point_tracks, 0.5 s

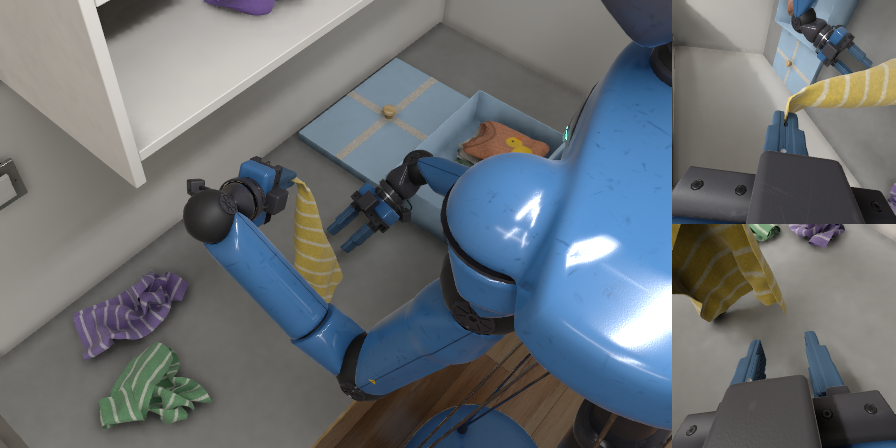R 11 29 1546, -74 66 11, -53 -68 51, 44. L -84 -77 1194, 40 -29 87, -25 88 41, 2. Base. Camera 1333, 1 -61 -79
0: (382.1, 199.2, 1.534)
1: (348.2, 247.2, 1.530)
2: (332.0, 226.4, 1.563)
10: (247.4, 195.6, 1.090)
11: (282.7, 182.6, 1.199)
12: (285.6, 170.5, 1.190)
base: (0.000, 0.000, 0.000)

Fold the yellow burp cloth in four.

0: (367.4, 208.3, 1.531)
1: (333.4, 256.3, 1.527)
2: (317.5, 235.3, 1.560)
10: (247.2, 195.6, 1.090)
11: (282.6, 182.0, 1.198)
12: (285.3, 171.1, 1.190)
